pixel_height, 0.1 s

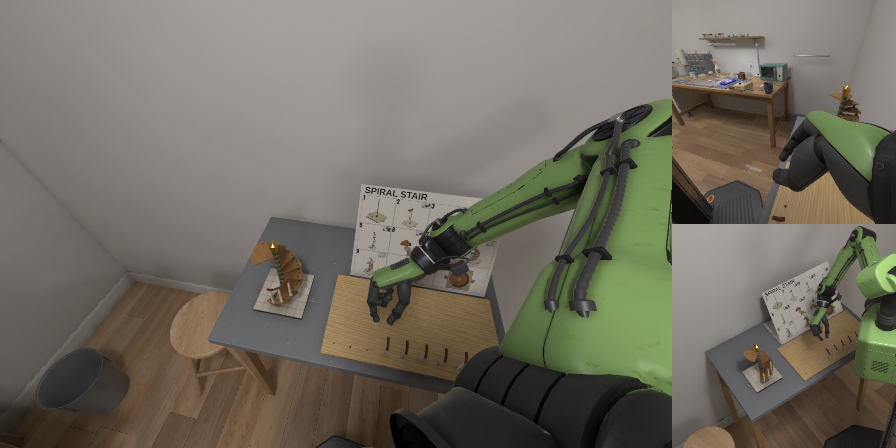R 102 557 260, -14 83 -54, -98 -5 18, 5, tips 15 32 124, 16 61 125, 7 43 74, -10 40 66. Base. Head -29 46. Camera 764, 0 72 70, 100 0 0

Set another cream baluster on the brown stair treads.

R382316208500500500501t500500500i500500500m500500500r500500500 B500500465
